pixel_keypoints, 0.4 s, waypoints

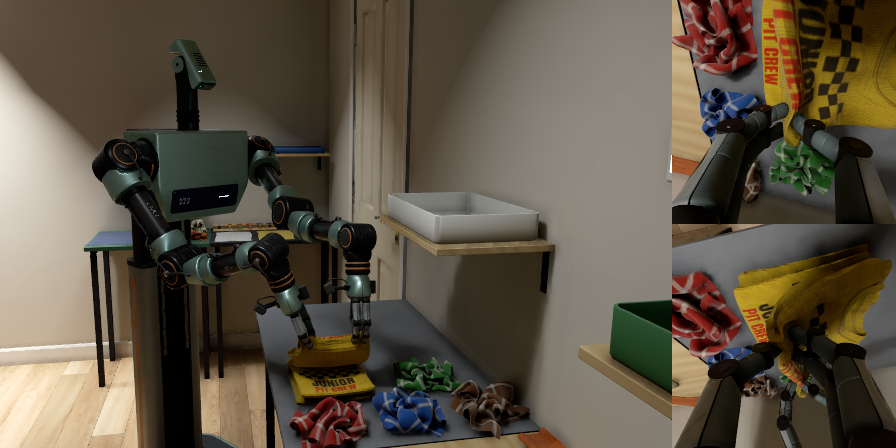R -65 271 1381, 36 89 29, -8 -28 96, 1, tips 0 -8 146, 12 11 145, -12 10 148. L 54 266 1405, 1 100 -5, -19 5 98, 2, tips 0 16 145, 12 -2 146, -12 -3 147. Base. Camera 1413, 1 -98 -18

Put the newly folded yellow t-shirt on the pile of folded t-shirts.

R451625496471693499471688494t500526485i500483493m500478489 L523611497522687494525687499t500476488i500519490m500520489 B500500500
